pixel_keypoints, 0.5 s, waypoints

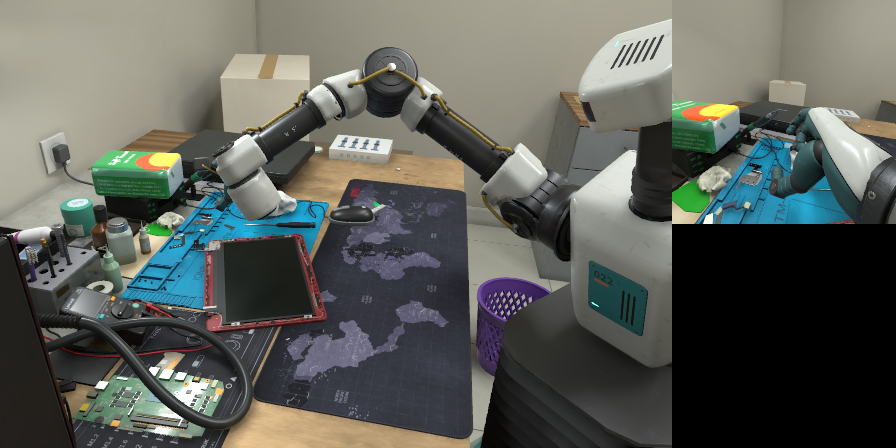R -234 -74 1099, -55 34 76, 24 -81 54, 36, tips 15 12 111, 16 81 112, 6 44 74, -9 40 66, -21 39 59. Camera 560, 3 -88 -47

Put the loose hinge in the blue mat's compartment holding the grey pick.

R412411501383464499393430502t500500499i500500500m500500500r500500500l499500499
